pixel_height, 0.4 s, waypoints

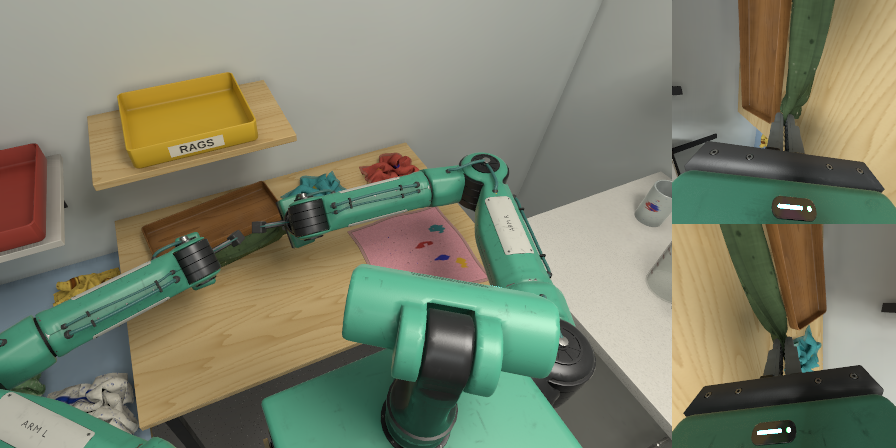R -117 800 720, -32 74 59, -34 -67 66, 4. L -314 802 608, -30 75 58, 34 66 -67, 4. Base. Camera 921, 0 74 67, 100 -1 0

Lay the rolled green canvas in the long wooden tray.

R272211120509494505496 L182247119510492505496
